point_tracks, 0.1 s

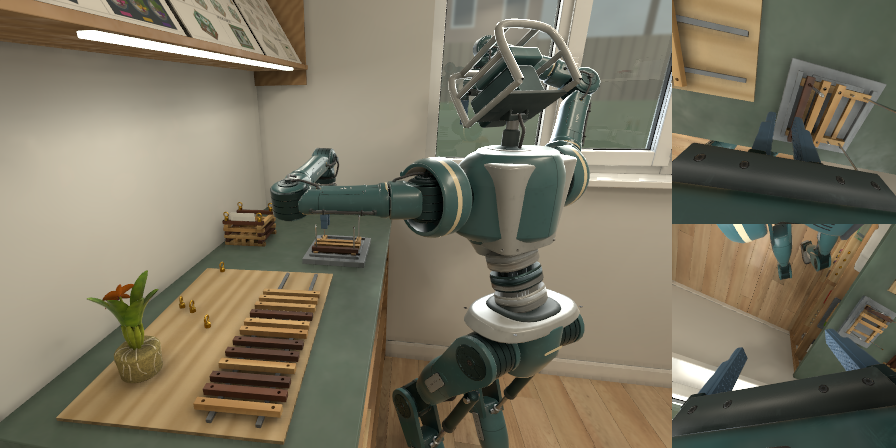R 450 -330 1176, 2 94 34, -89 17 -43, 110. L -34 -3 1192, 1 94 34, 17 -34 93, 24. Base. Camera 550, -2 -94 -34
0: (481.0, 78.4, 1.135)
1: (491.1, 118.0, 1.203)
2: (461.4, 120.0, 1.148)
10: (323.7, 185.9, 1.151)
11: (325.7, 220.0, 1.212)
12: (323.0, 224.5, 1.171)
base: (0.000, 0.000, 0.000)

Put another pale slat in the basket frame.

0: (481.0, 78.4, 1.135)
1: (491.1, 118.0, 1.204)
2: (461.4, 120.0, 1.148)
10: (316.3, 193.3, 1.108)
11: (318.6, 228.4, 1.168)
12: (315.8, 233.4, 1.127)
